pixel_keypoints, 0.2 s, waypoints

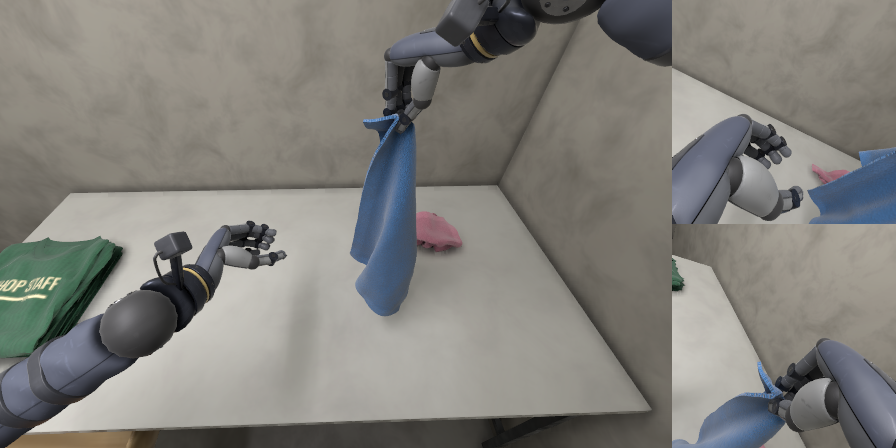R 86 -151 414, -10 56 82, -61 -68 39, 0, tips 17 35 125, 22 51 126, 2 47 126, -13 47 122, -27 49 110. L -110 36 505, 80 0 60, 47 62 -63, 36, tips 15 -22 124, 21 -72 125, 4 -72 125, -13 -72 122, -28 -75 109. Base. Head 0 45. Camera 1494, 0 -71 -71

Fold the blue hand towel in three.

R590199510564346504553336502t503534484i498481491m503491495r500499500l499501500 L362534500t500500499i500500500m500500500r500500500l500500500 B500500500
